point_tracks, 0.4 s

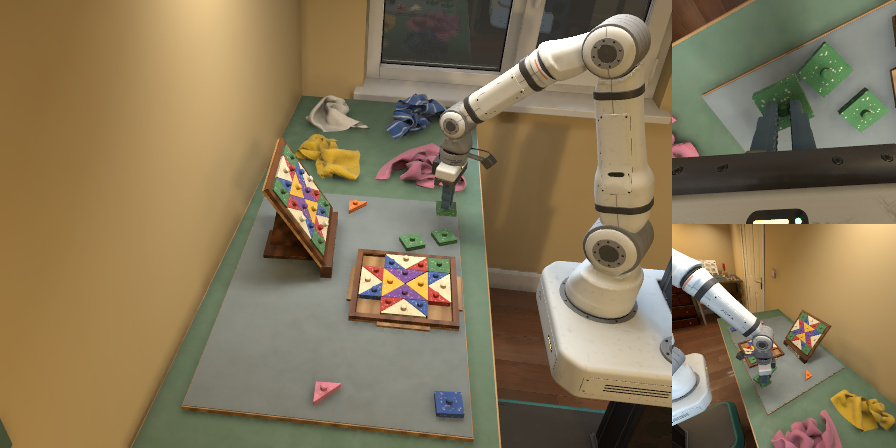R 275 -55 1526, -2 81 59, -46 52 -72, 11. Base. Camera 925, 2 -81 -58
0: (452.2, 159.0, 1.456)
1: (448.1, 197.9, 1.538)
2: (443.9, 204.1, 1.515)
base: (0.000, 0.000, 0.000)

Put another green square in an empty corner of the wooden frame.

0: (451.3, 177.7, 1.379)
1: (447.0, 218.3, 1.459)
2: (443.1, 224.3, 1.439)
